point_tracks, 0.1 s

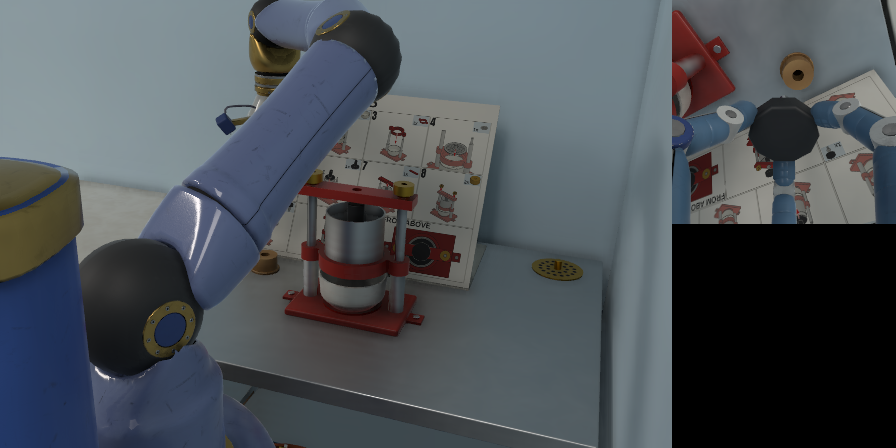R -95 -56 1128, -3 93 37, -21 -37 90, 45, tips 0 -30 146, 26 15 146, -26 15 146. Base. Camera 510, 3 -93 -37
0: (274.0, 110.9, 1.083)
1: (277.0, 193.7, 1.099)
2: (271.4, 180.2, 1.158)
3: (0.000, -0.030, 0.146)
4: (0.026, 0.015, 0.146)
5: (-0.026, 0.015, 0.146)
base: (0.000, 0.000, 0.000)

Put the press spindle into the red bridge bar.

0: (289.9, 89.1, 1.056)
1: (299.4, 172.0, 1.082)
2: (280.4, 163.9, 1.118)
3: (0.000, -0.018, 0.142)
4: (0.010, 0.006, 0.139)
5: (-0.011, 0.007, 0.140)
